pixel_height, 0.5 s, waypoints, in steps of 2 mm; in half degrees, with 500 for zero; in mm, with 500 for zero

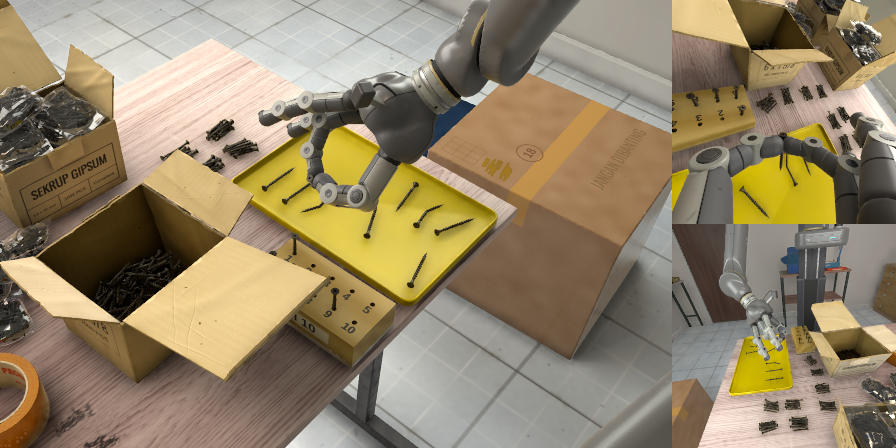R -3 641 699, -73 68 -12, -40 -27 88, 0, tips 0 -12 158, 30 95 177, 0 8 160, -30 94 176. Camera 1487, 3 72 70, 100 -4 0

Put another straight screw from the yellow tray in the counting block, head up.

R316211439454507549500t500503499i500500500m500495498r500500500
